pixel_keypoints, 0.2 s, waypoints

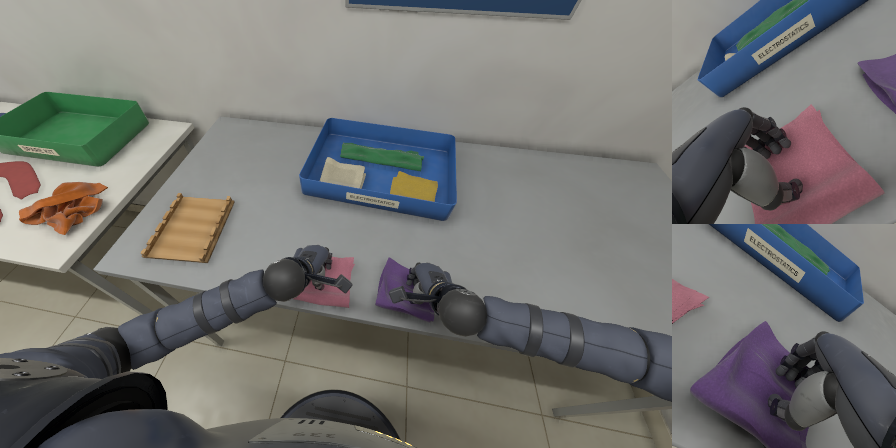R 187 163 665, -11 55 83, 16 -81 56, 26, tips 16 29 123, 21 68 126, 4 70 125, -12 65 122, -28 67 109. L -31 130 689, 13 59 80, -20 81 -56, 41, tips 15 -19 124, 21 -74 126, 4 -74 125, -13 -75 122, -28 -77 109. Base. Head 10 52. Camera 641, 0 -61 -79

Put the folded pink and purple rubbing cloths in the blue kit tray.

R594577493575622490575591497t499496501i500500499m500499500r500500500l500499500 L475548493481601491487565497t499506501i500500500r500500500l500499500 B500500500 E500500
